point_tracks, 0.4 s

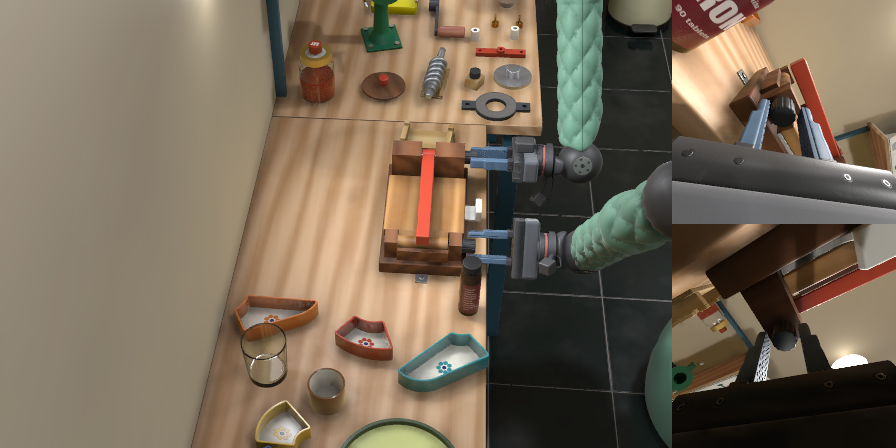R 287 -136 1971, -99 -5 11, -12 54 -83, 35. L 264 42 1849, -99 -5 10, 4 -99 -14, 34. Base. Camera 1420, -4 -70 -72
0: (534.8, 159.1, 1.959)
1: (475.2, 150.2, 1.994)
2: (475.3, 163.2, 1.948)
10: (536.3, 248.2, 1.837)
11: (473.6, 230.9, 1.846)
12: (472.0, 258.7, 1.853)
base: (0.000, 0.000, 0.000)

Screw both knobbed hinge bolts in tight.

0: (535.2, 160.1, 1.957)
1: (476.2, 144.6, 1.974)
2: (475.1, 170.6, 1.964)
10: (536.5, 249.8, 1.835)
11: (473.9, 238.5, 1.825)
12: (472.0, 253.8, 1.870)
base: (0.000, 0.000, -0.001)
